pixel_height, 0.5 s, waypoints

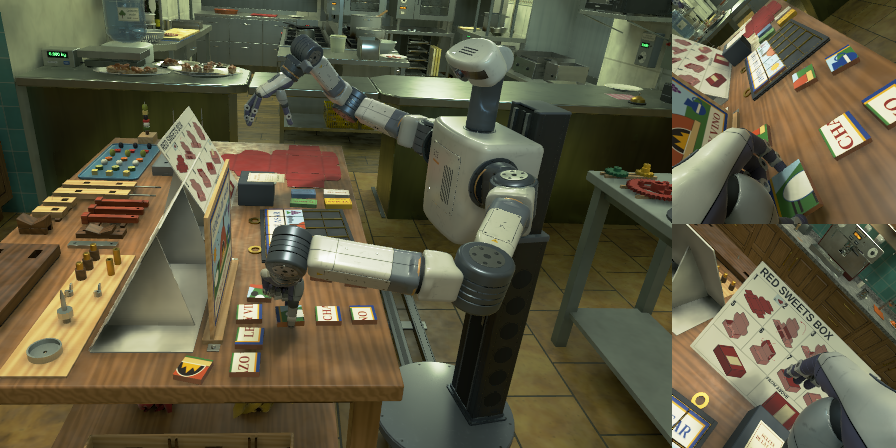R -168 388 1486, 0 100 0, -97 0 -23, 96, tips 15 -12 123, 21 106 124, 4 106 125, -13 107 122, -28 104 102. L -57 611 871, 0 100 1, 18 1 -98, 31, tips 15 -15 124, 15 -79 125, 7 -44 67, -10 -40 59, -21 -40 54. Base. Camera 667, 3 43 90, 100 -6 0

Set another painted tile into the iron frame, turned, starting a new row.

R269120279 L302277068505441502486t501482497i502517497m500499497r500499498l500499498 B500500500
